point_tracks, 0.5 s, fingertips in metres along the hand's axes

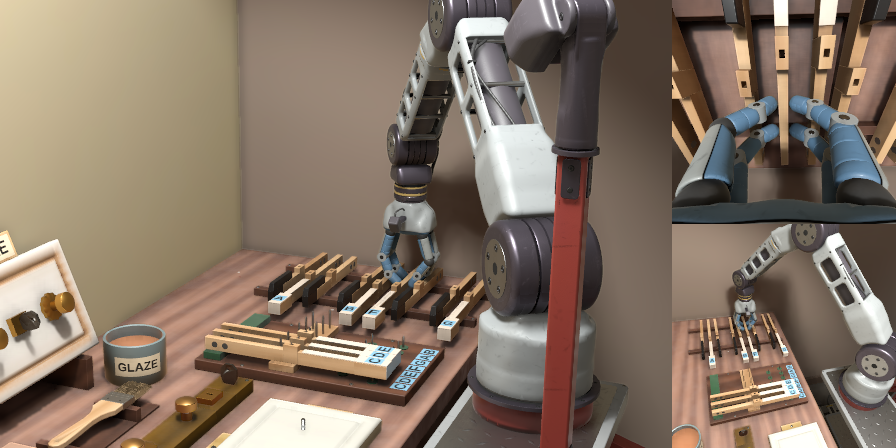R 133 98 2068, -1 96 28, -93 -11 36, 13, tips 18 -14 147, 18 14 147, -18 14 147, -18 -14 146. Camera 708, 1 -96 -28
0: (408.9, 213.5, 2.034)
1: (415.6, 277.1, 2.062)
2: (398.8, 274.8, 2.074)
3 thumb: (0.018, -0.014, 0.147)
4 index: (0.018, 0.014, 0.147)
5 middle: (-0.018, 0.014, 0.147)
6 ring: (-0.018, -0.014, 0.146)

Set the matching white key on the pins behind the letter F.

0: (408.9, 213.5, 2.034)
1: (412.4, 276.7, 2.064)
2: (402.1, 275.3, 2.071)
3 thumb: (0.019, -0.004, 0.144)
4 index: (0.018, 0.002, 0.143)
5 middle: (-0.018, 0.002, 0.143)
6 ring: (-0.018, -0.003, 0.143)
